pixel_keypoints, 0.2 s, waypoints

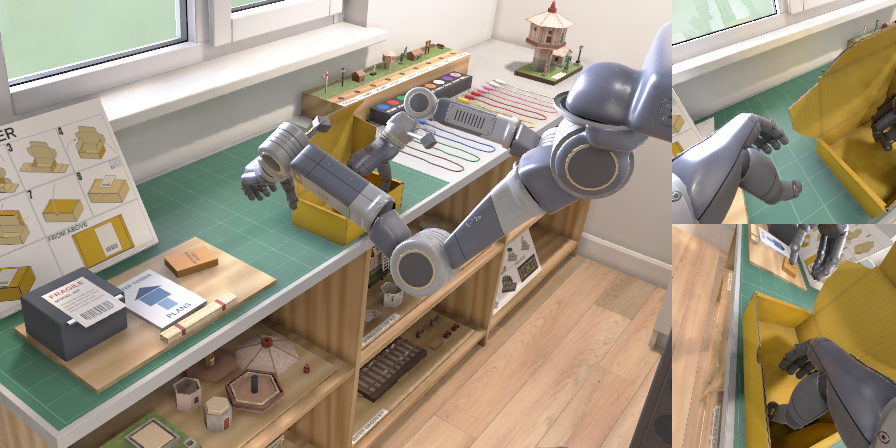R 66 -51 1644, -6 86 50, -93 13 -33, 49, tips 15 15 124, 21 79 125, 4 79 125, -12 80 122, -27 82 109. L -107 -56 1477, 21 63 75, 67 46 -58, 53, tips 14 -13 125, 21 -81 126, 4 -81 125, -13 -82 122, -28 -83 110. Base. Camera 1572, 6 -86 -50

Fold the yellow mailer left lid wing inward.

R532402509543472510512479507t500500500i500500500m500499500r500500500l500500500 L424389505454467504428440506t500499500i500500500m500501500r500500500l500501500 B500500500
